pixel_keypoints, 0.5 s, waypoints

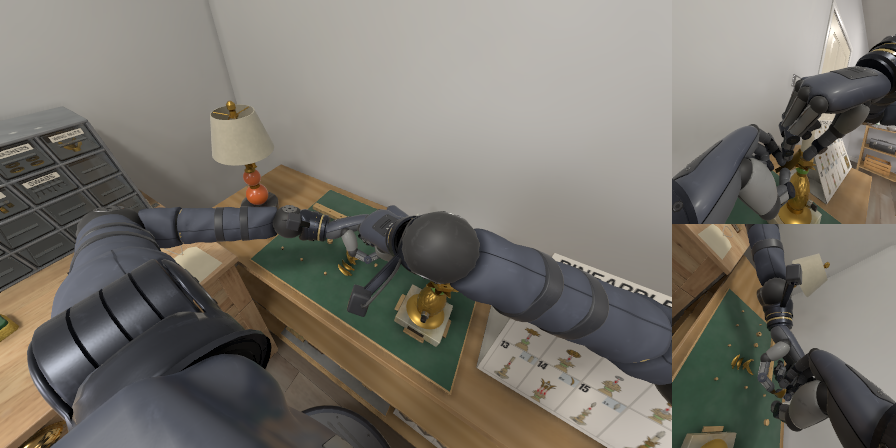R 93 53 464, 30 44 85, -57 -63 53, 10, tips 15 29 124, 15 64 125, 6 44 74, -10 40 66, -21 39 60. L 104 67 499, 67 74 -7, -74 68 0, 0, tips 18 -36 106, 19 -56 107, 7 -44 68, -10 -42 60, -22 -41 54. Base. Camera 612, 0 -70 -71

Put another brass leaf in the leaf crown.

R536500504550546506542533499t500505500i500496500m500500500r500500500l500500500 L510484500t500499499i500501499m500500500l501500499
